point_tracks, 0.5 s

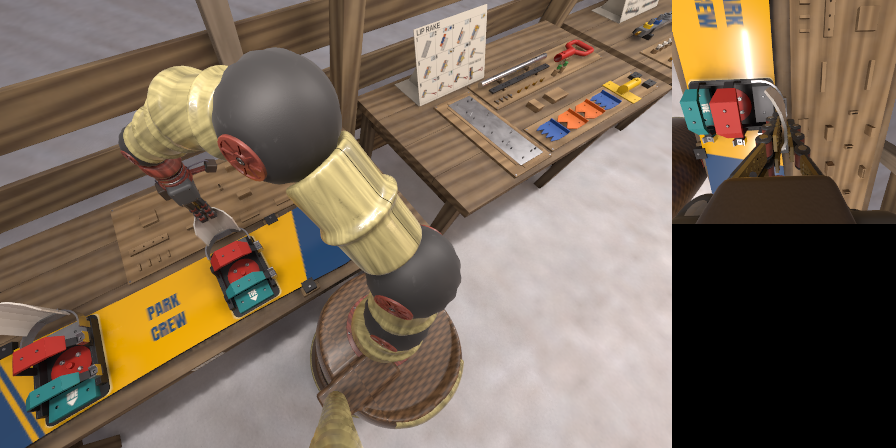R -367 -31 758, -3 43 90, -52 -77 36, 7. Base. Camera 864, 0 -48 -88
0: (184.7, 188.8, 0.650)
1: (206.6, 215.7, 0.753)
2: (203.2, 208.5, 0.763)
base: (0.000, 0.000, 0.000)

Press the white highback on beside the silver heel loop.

0: (184.6, 188.3, 0.648)
1: (206.1, 214.4, 0.752)
2: (203.5, 208.9, 0.760)
